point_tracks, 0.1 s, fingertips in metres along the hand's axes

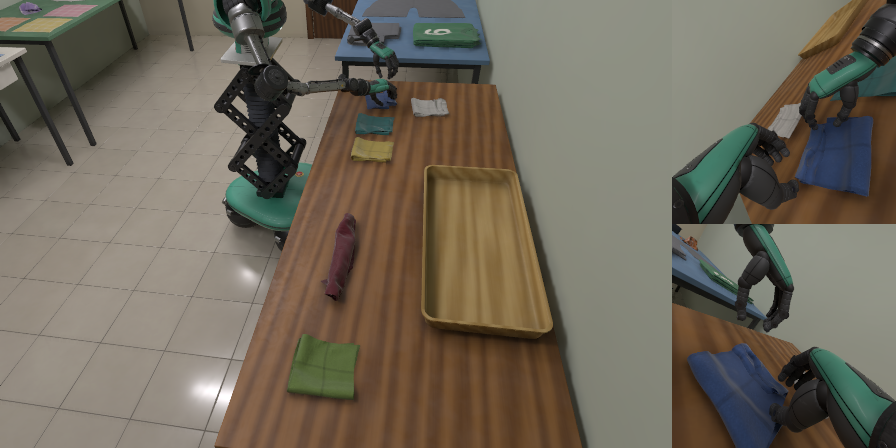R 207 -522 1896, 46 47 76, 73 -69 -2, 33, tips 15 23 124, 21 71 125, 4 71 125, -12 72 122, -28 74 109. L 212 -642 1956, 18 82 53, -70 -27 66, 35, tips 15 -22 124, 21 -72 125, 4 -72 125, -12 -73 122, -28 -75 110. Base. Camera 1680, -3 -75 -66
0: (373.1, 78.0, 1.806)
1: (379.8, 102.7, 1.897)
2: (389.1, 93.9, 1.896)
3 thumb: (0.015, 0.023, 0.124)
4 index: (0.021, 0.071, 0.125)
5 middle: (0.004, 0.071, 0.125)
6 ring: (-0.012, 0.072, 0.122)
7 little: (-0.028, 0.074, 0.109)
10: (380.5, 45.6, 1.892)
11: (379.3, 74.0, 1.974)
12: (389.1, 74.7, 1.938)
13 thumb: (0.015, -0.022, 0.124)
14 index: (0.021, -0.072, 0.125)
15 middle: (0.004, -0.072, 0.125)
16 ring: (-0.012, -0.073, 0.122)
17 little: (-0.028, -0.075, 0.110)
base: (0.000, 0.000, 0.000)

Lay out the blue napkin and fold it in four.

0: (374.5, 77.9, 1.809)
1: (381.3, 102.5, 1.900)
2: (390.3, 93.9, 1.899)
4 index: (0.021, 0.070, 0.125)
6 ring: (-0.012, 0.071, 0.122)
7 little: (-0.028, 0.072, 0.109)
10: (380.6, 45.5, 1.892)
11: (379.4, 74.0, 1.974)
12: (389.3, 74.6, 1.938)
16 ring: (-0.012, -0.072, 0.122)
17 little: (-0.028, -0.074, 0.110)
